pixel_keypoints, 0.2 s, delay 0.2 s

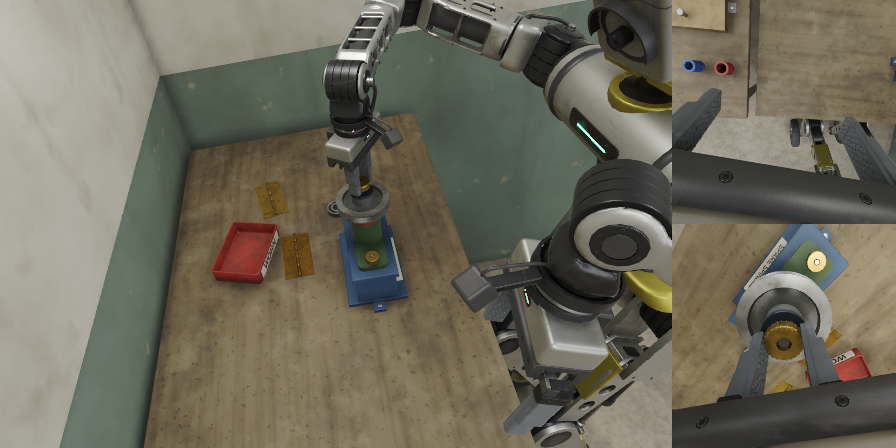R 44 -76 950, 13 69 71, -49 67 -56, 31. L 167 136 511, -14 68 72, 4 -72 69, 110. Base. Camera 1648, -14 -69 -71

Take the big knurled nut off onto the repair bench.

R516353498520424498525445498 L724598501 B500500500
